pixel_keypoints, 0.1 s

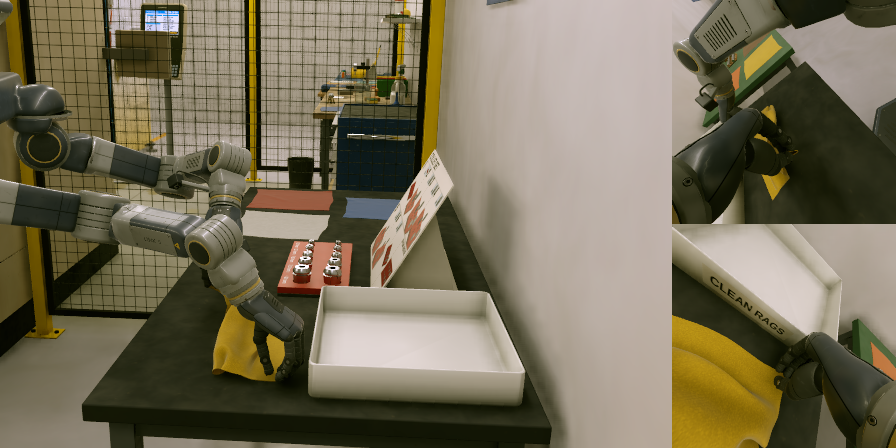R -99 236 1142, -12 96 27, 99 13 -1, 4, tips 15 38 124, 21 56 125, 4 56 125, -13 57 121, -28 59 109. L -231 105 1315, -3 96 27, 1 -27 96, 0, tips 13 -38 124, 25 -49 125, 6 -54 126, -10 -43 56, -22 -42 51. Base. Camera 554, 2 -96 -27

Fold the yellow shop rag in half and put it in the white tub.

R445614500429713500446716500t500496500i500504500m501505500r500504500l500504500 L376490500t508461479i492519490m499519488r500500500l500500500 B500500500
